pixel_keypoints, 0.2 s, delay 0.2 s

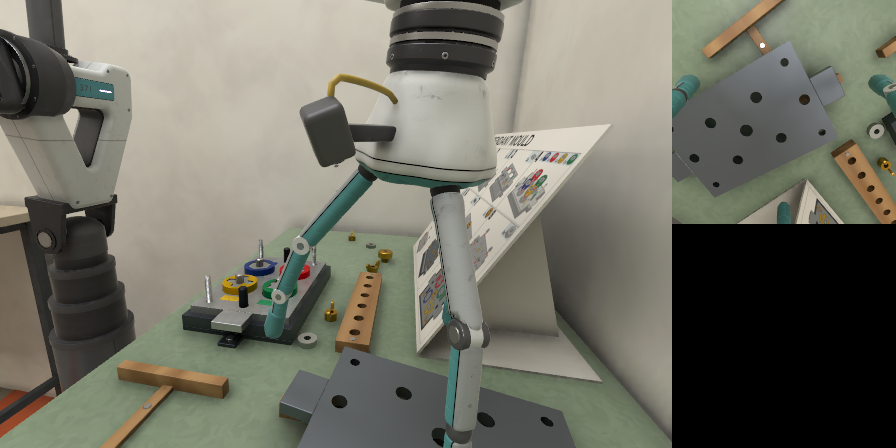R 40 105 258, -9 94 33, -21 -34 91, 175, tips 0 -96 200, 84 49 200, -84 48 200. Base. Camera 1066, 2 -97 -24

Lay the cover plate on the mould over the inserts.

R579481489623886479520603492t500500500i500500500m500500500 B500500500
